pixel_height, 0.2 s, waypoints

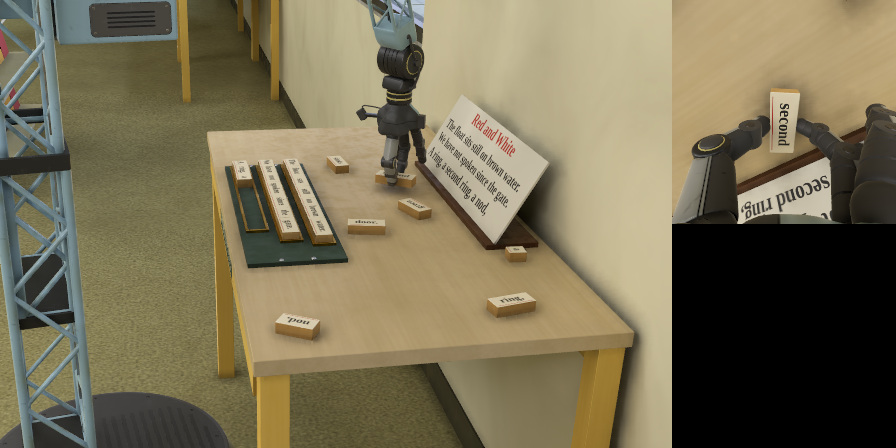R 162 709 2074, 2 100 4, 38 -4 92, 31, tips 0 -29 176, 30 111 168, 0 25 178, -30 111 168. Base. Camera 754, 1 38 93, 100 -2 0

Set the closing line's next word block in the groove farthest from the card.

R381167059500512500486t500509498i500492505m500487496r500492505 B500500501
